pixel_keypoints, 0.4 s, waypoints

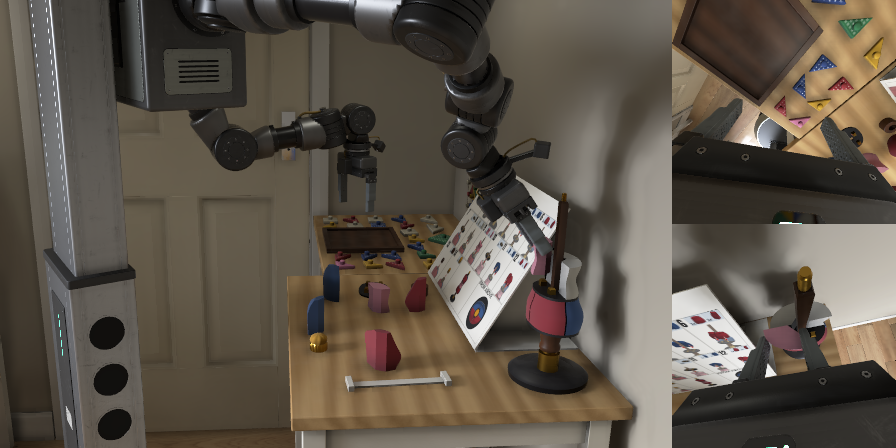R 329 29 1153, 58 77 25, 6 26 -96, 42. L 50 -55 1773, -1 96 26, 53 23 -81, 110. Base. Camera 556, 1 -96 -26

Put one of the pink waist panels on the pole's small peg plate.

R663451499696529497707545502 L520395500 B500500500
